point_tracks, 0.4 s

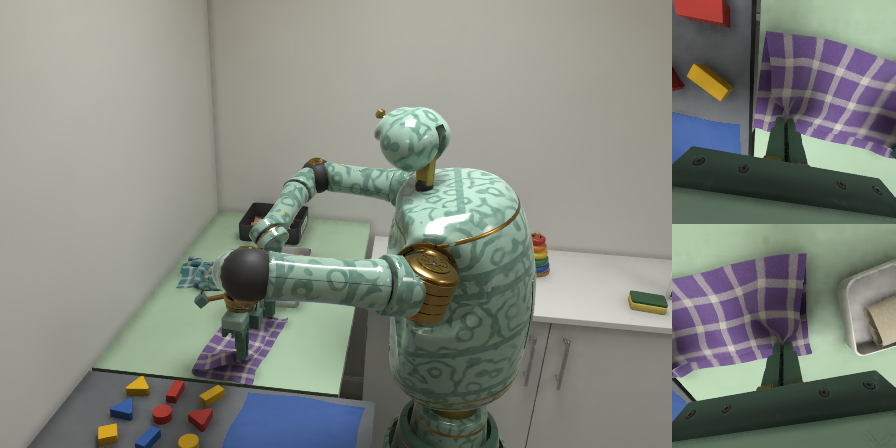R -164 217 1501, -3 91 41, 22 -39 89, 2. L -208 286 1339, -3 91 40, 22 -39 90, 2. Base. Camera 857, 3 -91 -40
0: (268.6, 267.4, 1.452)
1: (267.7, 312.2, 1.491)
2: (270.6, 307.6, 1.511)
10: (239.9, 305.1, 1.291)
11: (243.3, 348.6, 1.349)
12: (239.7, 354.4, 1.329)
base: (0.000, 0.000, 0.000)

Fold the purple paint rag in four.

0: (272.1, 270.0, 1.452)
1: (271.3, 314.5, 1.492)
2: (273.9, 310.3, 1.510)
10: (243.9, 307.9, 1.291)
11: (247.0, 351.5, 1.348)
12: (243.9, 356.8, 1.330)
